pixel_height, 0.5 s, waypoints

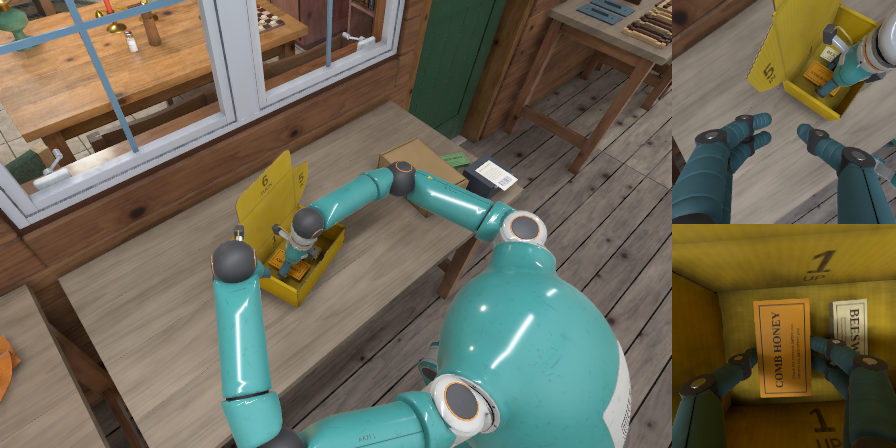R -82 973 616, -21 97 13, 51 -1 86, 52, tips 0 -35 146, 12 35 147, -12 34 146. L -169 780 468, -12 89 44, 99 11 6, 28, tips 0 23 146, 12 -22 147, -12 -22 147. Base. Camera 1006, 3 79 62, 100 -4 0

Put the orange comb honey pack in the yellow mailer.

R291265028500500500485t500509499i500492499m500493499 L242273227t500500500i500500500m500500500 B500500500
